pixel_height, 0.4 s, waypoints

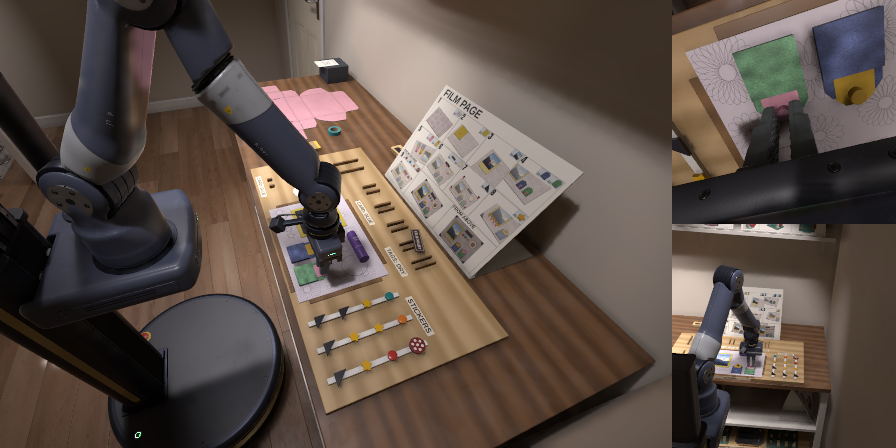R -23 558 413, 0 100 0, -36 0 93, 12. Base. Camera 594, 1 72 70, 100 -1 0

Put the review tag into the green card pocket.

R321265035500500500528 B500500500
